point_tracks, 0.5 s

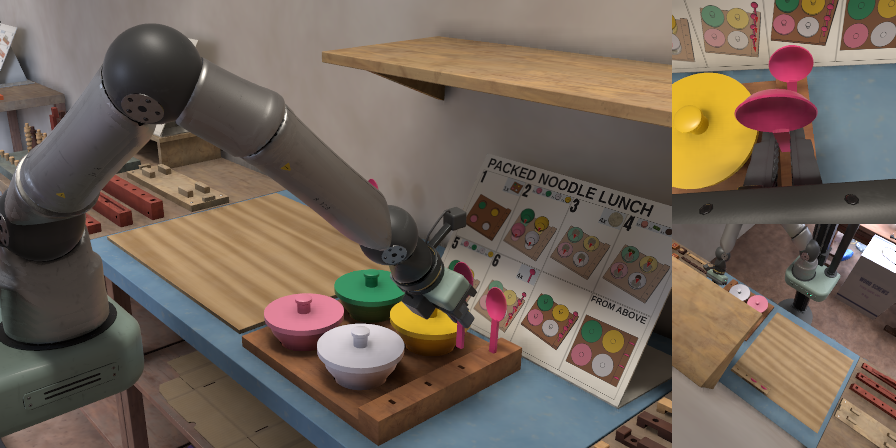R 184 136 1115, 53 55 65, 62 27 -73, 9. Base. Camera 650, -2 -93 -36
0: (423.1, 274.4, 1.036)
1: (452.4, 311.7, 1.126)
2: (467.3, 318.9, 1.104)
base: (0.000, 0.000, 0.000)

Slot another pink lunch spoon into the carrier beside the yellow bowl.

0: (424.7, 289.3, 1.032)
1: (456.4, 326.8, 1.117)
2: (466.8, 332.0, 1.102)
